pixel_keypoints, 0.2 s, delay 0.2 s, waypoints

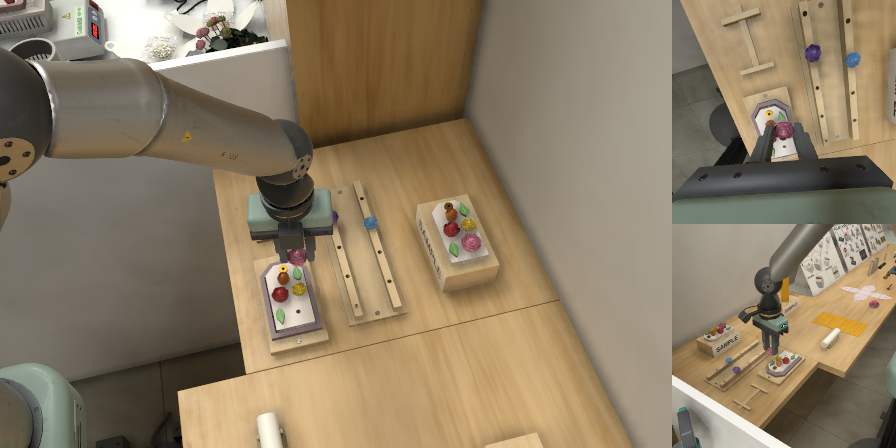R -57 42 944, 4 57 82, 100 -7 1, 28. Camera 1684, -4 -57 -82

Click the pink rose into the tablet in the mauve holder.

R452541474447609476472606476
